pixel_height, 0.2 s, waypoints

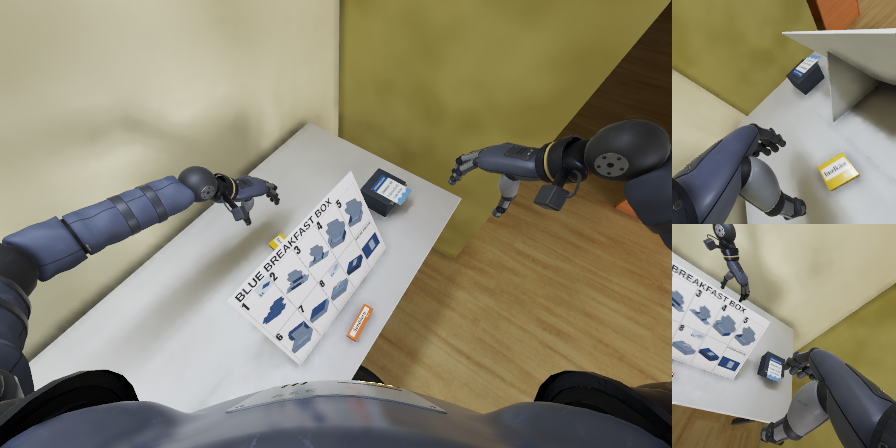R 271 438 337, 0 100 6, -64 -4 77, 85, tips 15 -3 124, 21 97 126, 4 97 125, -12 98 122, -28 98 106. L -203 644 441, -2 100 1, -67 -1 -75, 80, tips 15 1 125, 21 -95 126, 4 -94 125, -12 -95 122, -28 -96 107. Base. Head 0 58. Camera 815, 0 85 52, 100 0 0

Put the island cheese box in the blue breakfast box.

R475193377500500500501t500500500i500500500m500500500r500500500 L268219119499506498499t500500500i500500500m500500500r500501500l500499500 B500500500
